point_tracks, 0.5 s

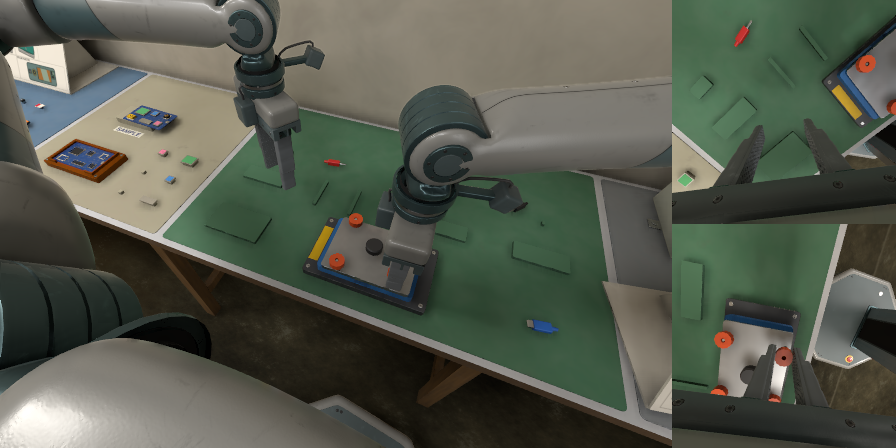R 96 78 493, 0 61 79, -33 75 -58, 24. L -107 -101 596, 0 61 79, 56 65 -51, 60. Base. Camera 513, 0 -61 -79
0: (410.6, 226.5, 0.398)
1: (399.0, 260.8, 0.506)
2: (392.9, 284.4, 0.480)
10: (267.8, 114.2, 0.501)
11: (288.8, 182.6, 0.576)
12: (268.9, 158.6, 0.616)
base: (0.000, 0.000, 0.000)

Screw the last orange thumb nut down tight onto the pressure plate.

0: (409.9, 231.3, 0.404)
1: (398.2, 265.6, 0.510)
2: (392.9, 286.2, 0.488)
10: (267.6, 114.3, 0.501)
11: (288.7, 182.6, 0.576)
12: (268.8, 158.7, 0.616)
